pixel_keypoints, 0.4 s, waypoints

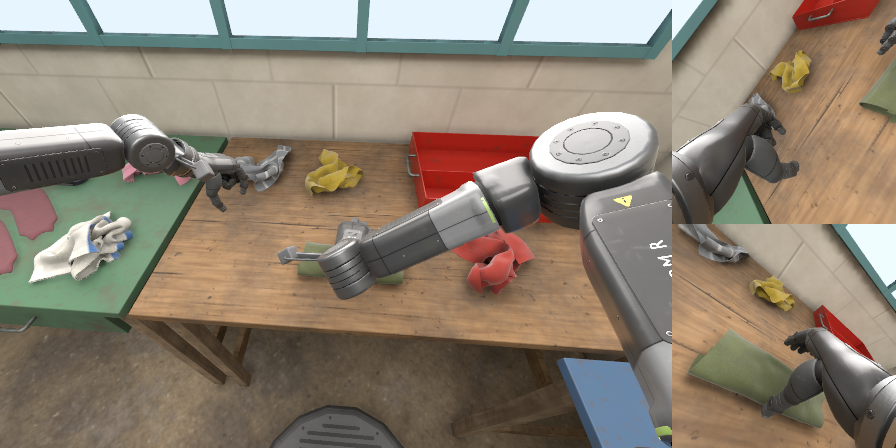R 26 66 635, 4 48 88, 15 -87 47, 96, tips 15 -12 123, 21 106 124, 4 106 126, -13 107 122, -28 104 102. L -237 -60 639, 0 66 75, -51 65 -56, 31, tips 15 -15 124, 15 -79 125, 6 -43 75, -10 -40 66, -22 -39 60. Base. Head 4 46. Camera 1374, 0 -66 -75

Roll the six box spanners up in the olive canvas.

R513486526507570487513508516t500500500i500500501m500499500r501500500l500500500 L380394500387471497405449503t500500500i500500500m500500500r500500500l500500499 B500500500 E500500
